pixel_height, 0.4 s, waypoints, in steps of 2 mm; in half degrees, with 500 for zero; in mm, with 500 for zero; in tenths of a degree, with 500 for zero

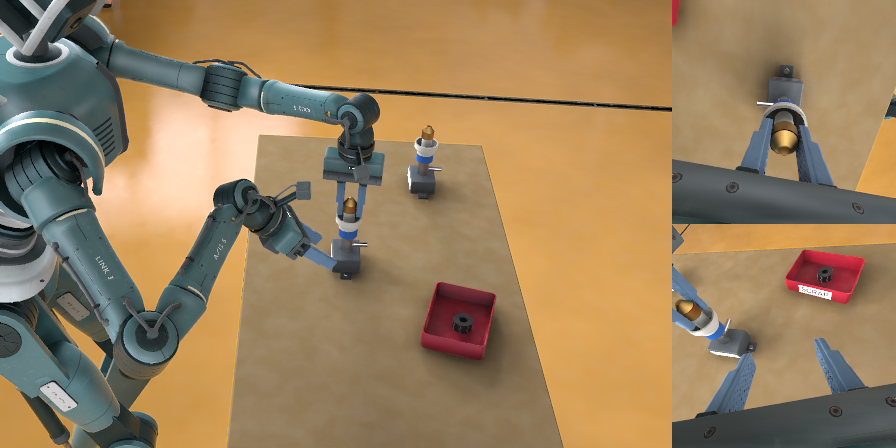R 40 1028 1380, 71 65 27, 36 0 -93, 65. L 95 1045 1543, 0 100 0, -99 0 12, 26. Base. Camera 1997, 4 57 82, 100 -6 0

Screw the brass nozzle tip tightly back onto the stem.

R320249484 L349207476499604499474 B500500500
